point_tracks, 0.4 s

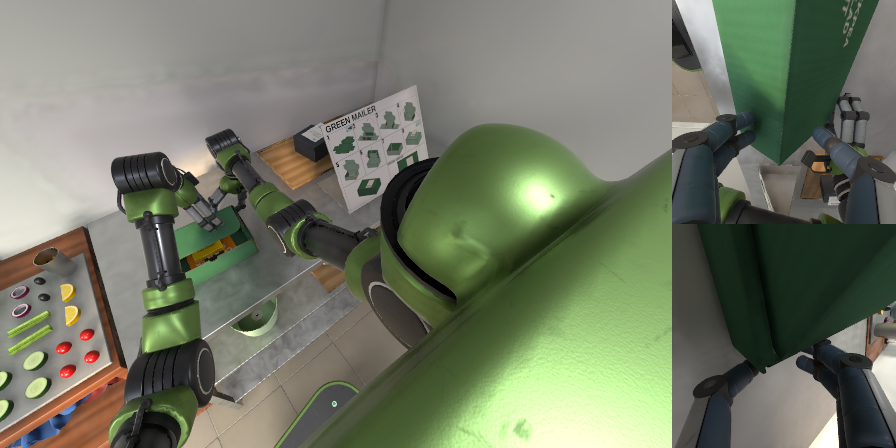R -364 -32 882, -47 80 38, -67 -4 -74, 24, tips 0 -21 146, 12 20 147, -12 20 147. L -325 -25 704, 22 48 85, -57 -65 51, 62, tips 0 40 145, 12 -39 146, -12 -39 147. Base. Head -50 52. Camera 1583, 0 -61 -79
0: (235.0, 181.3, 0.837)
1: (229.3, 213.5, 0.899)
2: (215.9, 212.5, 0.866)
3: (0.000, -0.021, 0.146)
4: (0.012, 0.020, 0.147)
5: (-0.012, 0.020, 0.147)
10: (176.3, 185.9, 0.602)
11: (204.4, 203.8, 0.725)
12: (215.0, 223.8, 0.683)
13: (0.000, 0.040, 0.145)
14: (0.012, -0.039, 0.146)
15: (-0.012, -0.039, 0.147)
base: (0.000, 0.000, 0.000)
head: (-0.872, 0.908)

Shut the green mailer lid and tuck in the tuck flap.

0: (235.0, 181.3, 0.837)
1: (229.4, 213.5, 0.899)
2: (215.8, 212.5, 0.866)
3: (0.000, -0.021, 0.145)
4: (0.012, 0.021, 0.147)
5: (-0.012, 0.021, 0.147)
10: (180.5, 192.7, 0.613)
11: (207.5, 209.2, 0.736)
12: (218.1, 229.1, 0.694)
13: (0.000, 0.041, 0.146)
